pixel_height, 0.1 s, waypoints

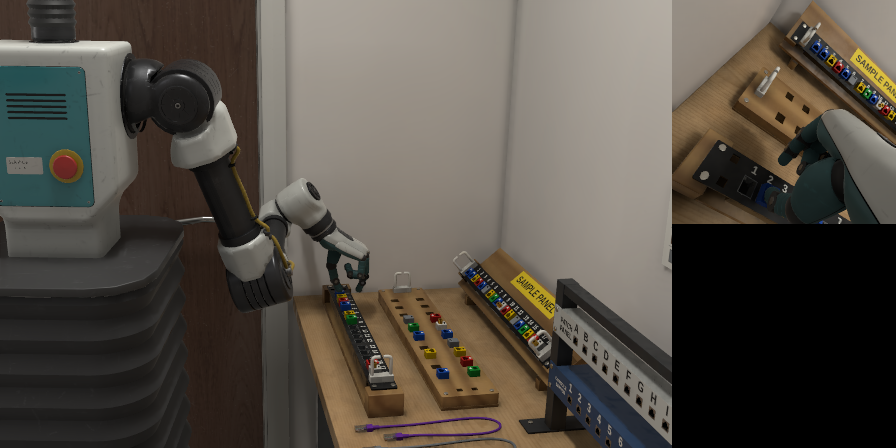R 32 608 1609, 0 100 0, 99 0 16, 14, tips 15 27 124, 15 68 126, 6 43 73, -10 40 66, -21 39 60. Base. Camera 677, 0 28 96, 100 -1 0

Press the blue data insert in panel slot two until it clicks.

R346291057500500500502t500499500i500500500m500500500r500500500l500500500 B500500501
